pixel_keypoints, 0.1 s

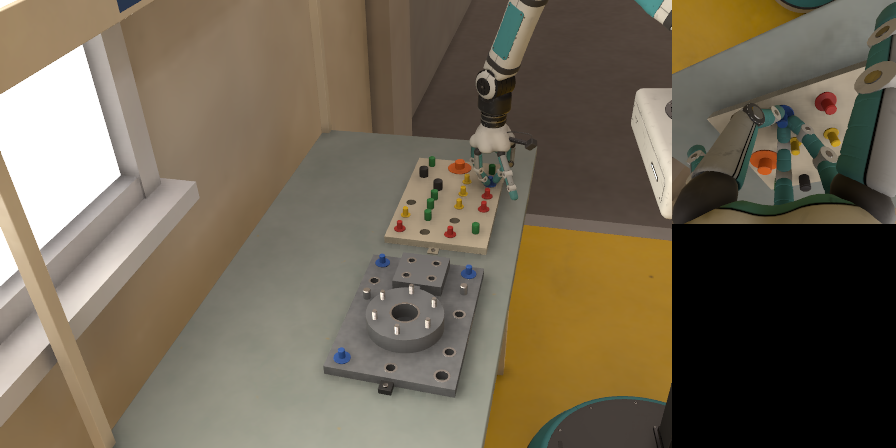R 381 -114 1724, 8 82 56, -100 5 7, 9, tips 0 -13 148, 113 -36 129, 7 9 148, -8 11 147, -112 -37 130. Base. Camera 942, -8 -82 -56

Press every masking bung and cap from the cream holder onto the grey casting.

R654362499656426499648427498t500510495i494502505m497496496r505494496l505502505 B500500500
